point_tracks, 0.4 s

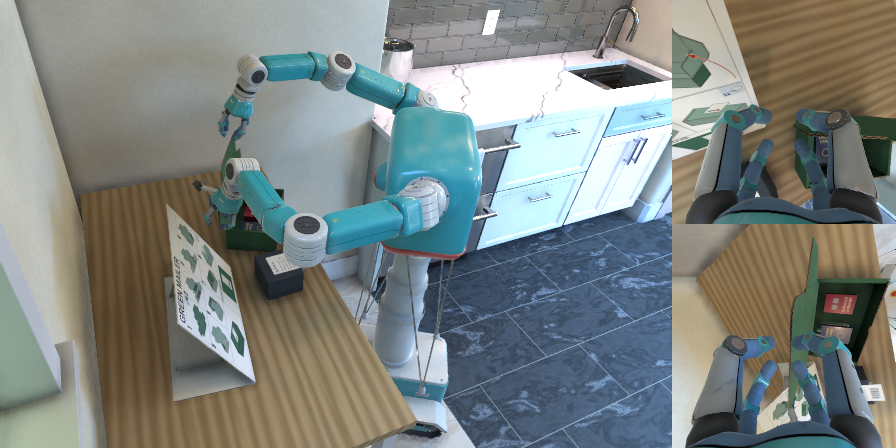R -322 -279 1526, -41 72 57, 63 67 -39, 30, tips 0 -22 123, 22 0 123, 0 21 123, -21 0 123. L -335 -16 1416, -46 55 70, -61 -76 20, 40, tips 0 27 123, 26 0 123, 0 -27 123, -26 0 123. Base. Camera 1870, 7 -78 -62
0: (241.3, 97.8, 1.458)
1: (225.1, 126.7, 1.535)
2: (234.0, 136.4, 1.516)
3: (0.000, -0.022, 0.123)
4: (0.022, 0.000, 0.123)
5: (0.000, 0.021, 0.123)
6: (-0.021, 0.000, 0.123)
10: (230.1, 192.1, 1.332)
11: (210.8, 209.2, 1.422)
12: (222.8, 225.3, 1.410)
13: (0.000, 0.027, 0.123)
14: (0.026, 0.000, 0.123)
15: (0.000, -0.027, 0.123)
16: (-0.026, 0.000, 0.123)
base: (0.000, 0.000, 0.000)

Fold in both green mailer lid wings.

0: (241.5, 101.0, 1.465)
1: (225.4, 129.6, 1.543)
2: (234.3, 139.3, 1.523)
5: (0.000, 0.022, 0.123)
6: (-0.022, 0.000, 0.123)
10: (229.9, 192.2, 1.332)
11: (210.6, 209.2, 1.422)
12: (222.6, 225.4, 1.410)
16: (-0.027, 0.000, 0.123)
